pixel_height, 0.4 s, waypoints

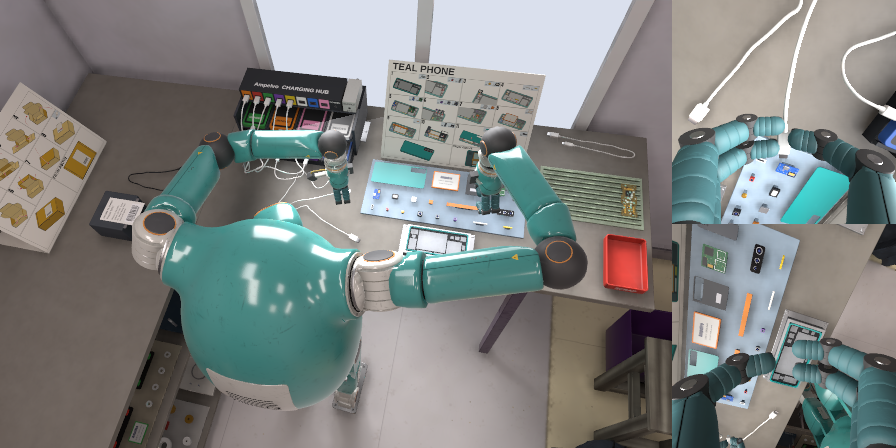R 258 1154 663, 0 100 -1, 14 -1 -99, 14, tips 0 -16 130, 12 15 130, -12 15 131. L -102 1282 781, 2 100 0, -13 0 99, 4, tips 0 12 129, 12 -8 130, -12 -11 131. Base. Camera 1348, -8 88 47, 100 9 0

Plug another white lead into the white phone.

R480199193500500500500t500500500i500499500m500500500 L330176086501433500496t500488493i500509495m500511494 B500500500
